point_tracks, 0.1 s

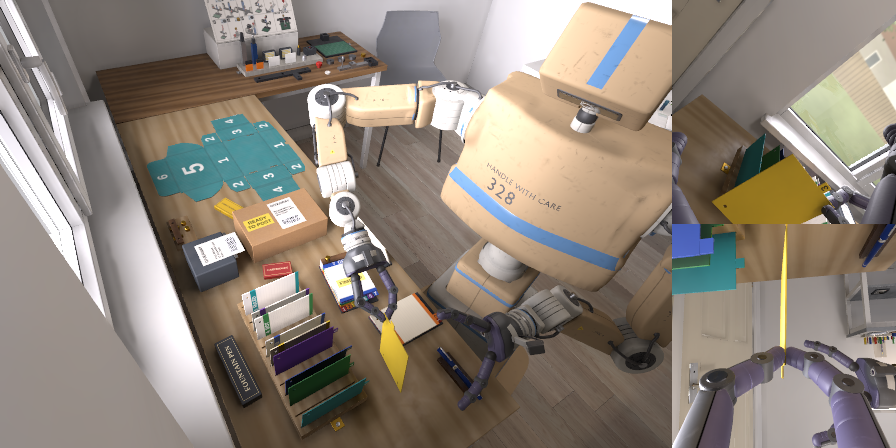R 98 186 812, 34 92 -19, 92 -28 26, 0, tips 0 -5 145, 0 6 146. L 203 245 702, -89 31 -34, -26 -95 -19, 126, tips 0 91 136, 0 -90 136. Base. Camera 914, 7 -69 -72
0: (362.2, 258.6, 0.835)
1: (378.4, 315.1, 0.810)
2: (387.1, 311.8, 0.815)
3: (0.000, -0.005, 0.145)
4: (0.000, 0.006, 0.146)
10: (500.1, 333.9, 0.742)
11: (440.9, 324.1, 0.688)
12: (457.5, 396.8, 0.715)
13: (0.000, 0.091, 0.136)
14: (0.000, -0.090, 0.136)
base: (0.000, 0.000, 0.000)

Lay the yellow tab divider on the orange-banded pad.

0: (366.5, 270.7, 0.831)
1: (377.2, 328.4, 0.779)
2: (387.0, 326.0, 0.780)
3: (0.000, 0.020, 0.128)
4: (0.000, -0.031, 0.117)
10: (497.0, 335.6, 0.741)
11: (437.5, 325.8, 0.687)
12: (454.2, 398.5, 0.715)
13: (0.000, 0.091, 0.135)
